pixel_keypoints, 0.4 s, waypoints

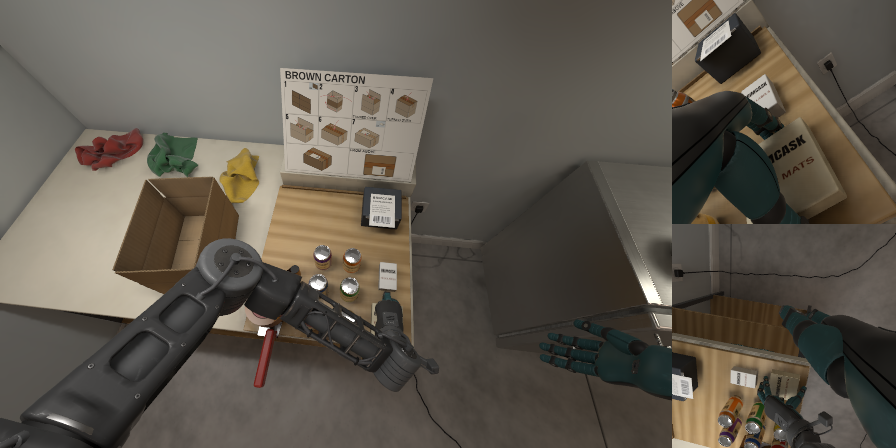R 361 164 445, -77 -35 54, 30 55 78, 30, tips 56 103 75, 27 143 97, 5 153 102, -18 145 97. L 141 266 732, 0 47 88, -11 88 -46, 96, tips 15 12 123, 24 -106 124, 6 -106 125, -10 -40 66. Base. Head 10 62. Camera 1597, 0 -47 -88

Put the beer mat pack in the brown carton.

R815714501718640505710650497t501500500i500500500m500500500r500501500 L559632501550673506551616496t500488502i500512501m500513500r500500501 B500500500
